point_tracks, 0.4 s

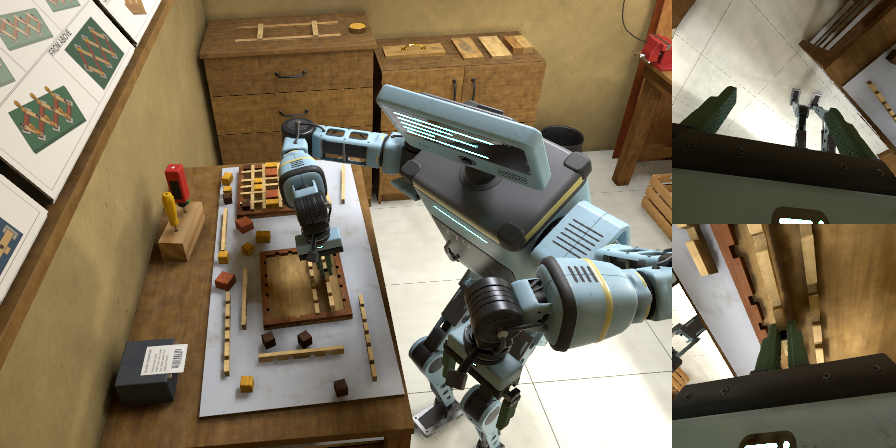R -26 121 1439, 16 75 64, -98 21 -1, 9. L 229 283 919, 3 78 63, -58 -50 64, 110. Base. Camera 1057, -3 -78 -63
0: (316.5, 235.7, 1.361)
1: (330.5, 268.5, 1.439)
2: (319.4, 271.0, 1.439)
10: (483.8, 347.9, 0.844)
11: (445.8, 367.8, 0.961)
12: (504.3, 422.7, 0.878)
base: (0.000, 0.000, 0.000)

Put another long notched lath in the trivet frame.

0: (316.8, 238.8, 1.365)
1: (329.0, 271.8, 1.443)
2: (321.3, 273.4, 1.443)
